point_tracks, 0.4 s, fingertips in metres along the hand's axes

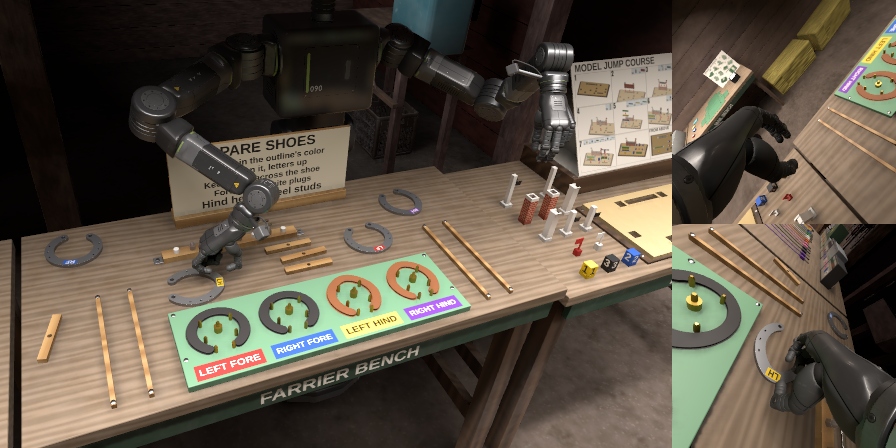R -275 115 1315, -7 80 59, -96 11 -27, 18, tips 17 23 107, 17 70 107, 6 44 74, -10 40 67, -21 39 60. L 493 -176 1356, -8 81 59, -6 -59 80, 34, tips 15 -22 125, 23 -71 125, 7 -72 126, -10 -40 66, -21 -39 60. Base. Camera 920, 7 -81 -59
0: (215.3, 231.2, 1.244)
1: (226.3, 270.8, 1.320)
2: (209.8, 273.0, 1.310)
3 thumb: (0.017, 0.023, 0.107)
4 index: (0.017, 0.070, 0.107)
5 middle: (0.006, 0.044, 0.074)
6 ring: (-0.010, 0.040, 0.067)
7 little: (-0.021, 0.039, 0.060)
10: (553.6, 104.4, 1.286)
11: (534.5, 145.2, 1.378)
12: (542.5, 156.1, 1.335)
13 thumb: (0.015, -0.022, 0.125)
14 index: (0.023, -0.071, 0.125)
15 middle: (0.007, -0.072, 0.126)
16 ring: (-0.010, -0.040, 0.066)
17 little: (-0.021, -0.039, 0.060)
base: (0.000, 0.000, 0.000)

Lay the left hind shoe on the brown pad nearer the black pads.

0: (215.5, 234.8, 1.251)
1: (226.5, 274.0, 1.327)
2: (209.9, 276.2, 1.317)
3 thumb: (0.017, 0.023, 0.106)
6 ring: (-0.010, 0.040, 0.066)
10: (553.7, 104.2, 1.286)
11: (534.6, 144.9, 1.378)
12: (542.5, 155.8, 1.335)
14 index: (0.023, -0.072, 0.125)
15 middle: (0.007, -0.072, 0.125)
16 ring: (-0.010, -0.040, 0.065)
17 little: (-0.021, -0.039, 0.059)
